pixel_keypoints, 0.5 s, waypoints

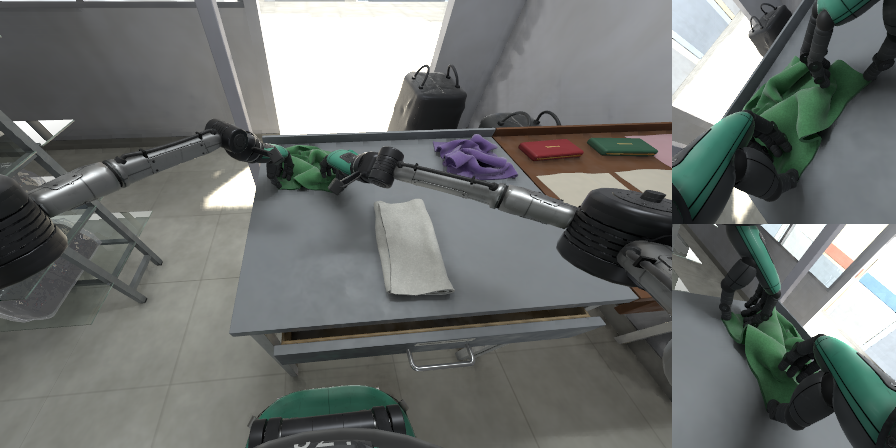R -12 -117 659, -21 37 90, -54 -82 21, 40, tips 15 20 124, 21 77 125, 4 75 125, -13 74 122, -27 76 109. L -152 -124 677, 1 61 80, -48 70 -53, 24, tips 16 -29 124, 21 -67 125, 4 -69 125, -12 -63 121, -28 -65 109. Base. Head -5 42. Camera 1264, 1 -63 -77

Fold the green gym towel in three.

R506399502499448507490427500t500500501i500496500m500498500 L437382507440445502451428509t499503501i500500500m500500500r500500500l500500500 B500500500 E500501
